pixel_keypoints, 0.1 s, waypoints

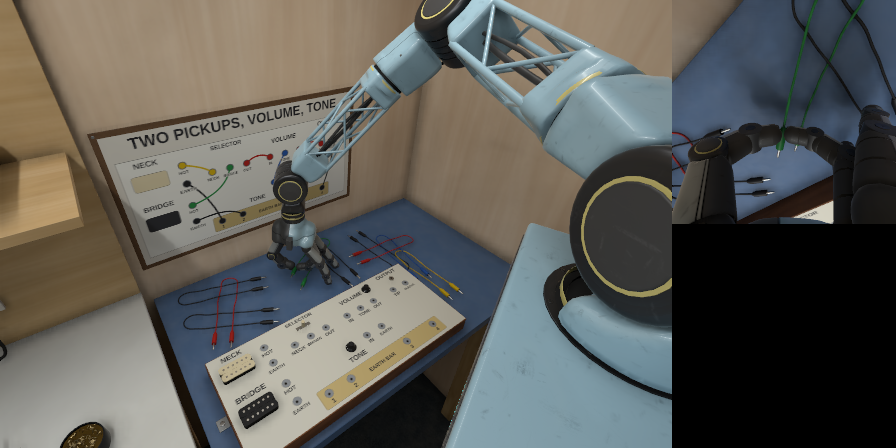R -112 125 1003, -2 80 59, 99 8 -7, 2, tips 0 -15 158, 30 107 171, 0 10 160, -30 95 176. Base. Camera 724, 2 -81 -59

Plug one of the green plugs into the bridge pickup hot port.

R458509494457560494461561494t500509495i500502498m500487492r500501500 B500500500
